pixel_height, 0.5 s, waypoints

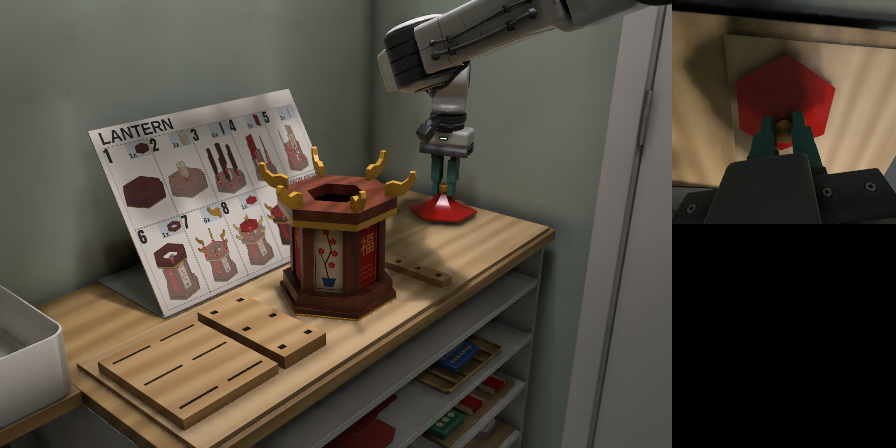R 214 460 1316, 0 100 0, 90 0 -44, 20. Base. Camera 527, 0 38 93, 100 1 0

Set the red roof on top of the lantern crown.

R439135181500500500480 B500500500
